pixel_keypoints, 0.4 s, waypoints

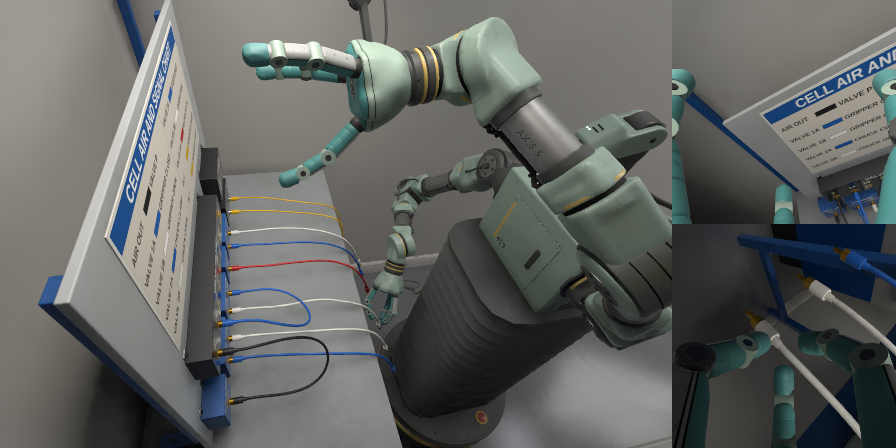R 135 291 1072, -26 96 12, -51 -3 -86, 26, tips 0 -21 146, 19 11 146, -18 10 146. L -69 -129 376, -97 22 -7, -21 -73 65, 142, tips 0 82 147, 71 -41 147, -71 -41 147. Base. Camera 1732, 8 -67 -74

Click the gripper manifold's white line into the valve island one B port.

R553586503544638499540642506t500504500i497498500m504499500 L541291498430273499444389499 B501500500
